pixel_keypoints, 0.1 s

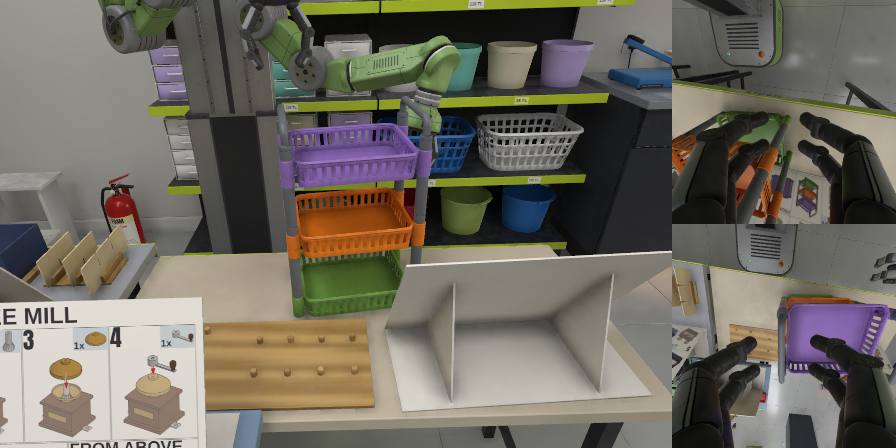R -104 -300 788, 3 90 44, 98 -10 15, 59, tips 19 -38 147, 18 37 147, -18 37 147, -18 -37 146. L 176 -143 1057, -22 90 38, 97 17 16, 33, tips 18 25 147, 18 -25 146, -18 -25 147, -18 25 147. Base. Camera 613, -3 -87 -50

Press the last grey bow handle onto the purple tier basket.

done
